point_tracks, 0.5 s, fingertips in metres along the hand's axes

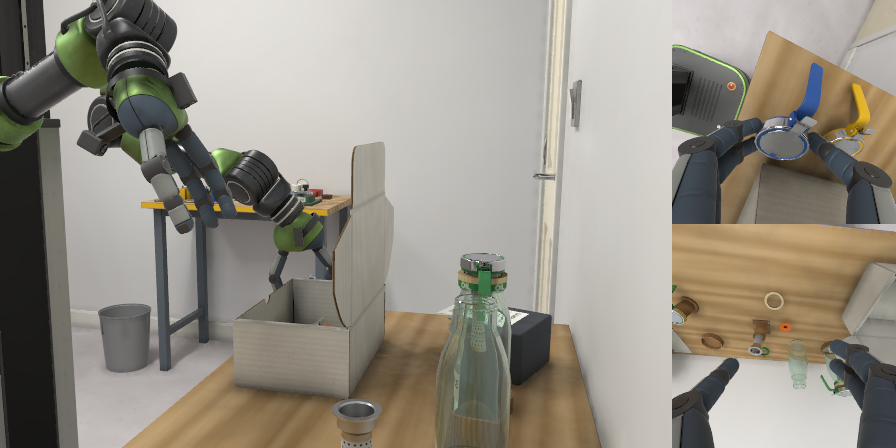R -135 -11 658, 43 90 3, 10 -8 99, 99, tips 0 -59 145, 12 58 147, -12 58 147. L -55 129 1193, 10 97 22, 99 -11 3, 47, tips 0 32 145, 12 -32 146, -12 -32 147. Base. Camera 362, 0 -99 -16
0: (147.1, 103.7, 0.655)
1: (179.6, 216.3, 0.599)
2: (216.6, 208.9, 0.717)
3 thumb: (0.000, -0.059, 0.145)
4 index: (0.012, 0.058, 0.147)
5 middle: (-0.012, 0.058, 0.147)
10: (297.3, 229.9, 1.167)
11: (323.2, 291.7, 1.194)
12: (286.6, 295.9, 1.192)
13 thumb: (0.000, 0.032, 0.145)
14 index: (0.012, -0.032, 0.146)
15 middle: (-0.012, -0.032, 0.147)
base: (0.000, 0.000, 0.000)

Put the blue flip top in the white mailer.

0: (146.6, 103.4, 0.655)
1: (178.9, 215.9, 0.599)
2: (216.1, 208.6, 0.717)
10: (280.2, 182.1, 1.099)
11: (303.7, 249.3, 1.126)
12: (273.3, 252.7, 1.125)
13 thumb: (0.000, 0.013, 0.140)
14 index: (0.012, -0.016, 0.143)
15 middle: (-0.012, -0.016, 0.144)
